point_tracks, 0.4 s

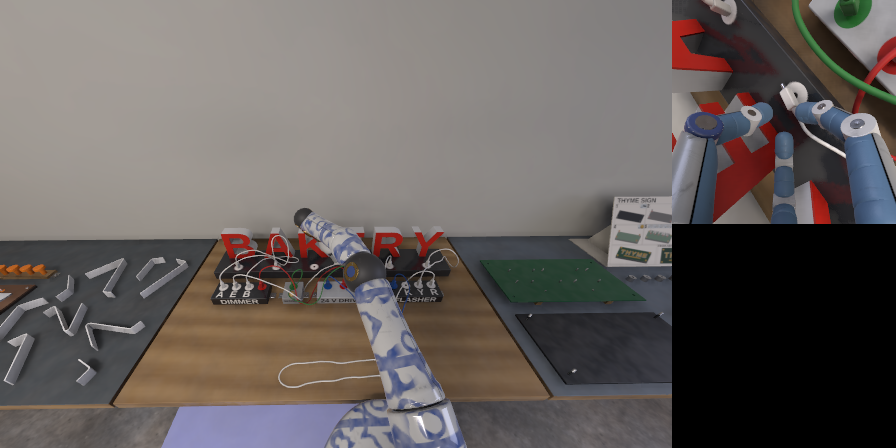R 39 130 897, 57 59 58, -79 58 20, 24, tips 0 -20 146, 17 10 147, -17 10 146. Base. Camera 717, 0 -82 -58
0: (327.0, 239.2, 0.828)
1: (349.2, 252.5, 0.892)
2: (340.3, 258.5, 0.901)
3: (0.000, -0.020, 0.146)
4: (0.017, 0.010, 0.147)
5: (-0.017, 0.010, 0.146)
base: (0.000, 0.000, 0.000)

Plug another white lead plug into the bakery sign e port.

0: (326.2, 239.7, 0.830)
1: (348.8, 251.9, 0.896)
2: (340.1, 258.2, 0.905)
4: (0.018, 0.010, 0.147)
5: (-0.018, 0.010, 0.146)
